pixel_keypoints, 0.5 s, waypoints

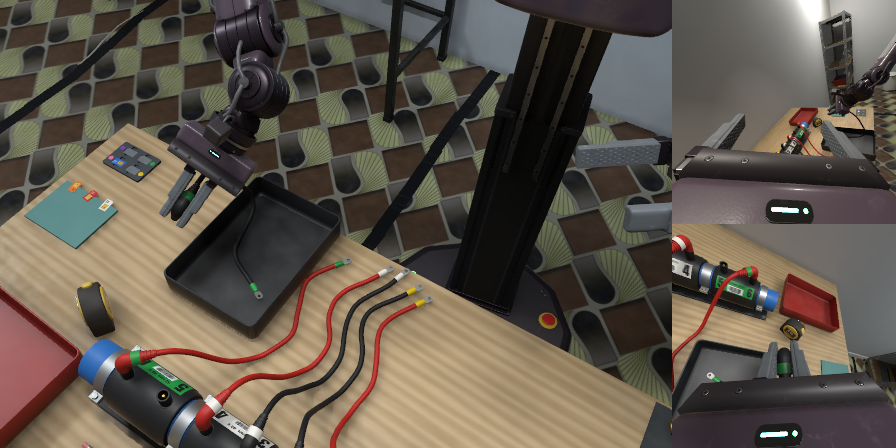R -225 -15 889, -58 79 18, -81 -57 -14, 17. L 239 -34 545, -100 6 5, 1 -49 87, 110. Camera 875, 0 -61 -79

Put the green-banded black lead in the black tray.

R442501515392578541383562547 L889427500751395500807494500
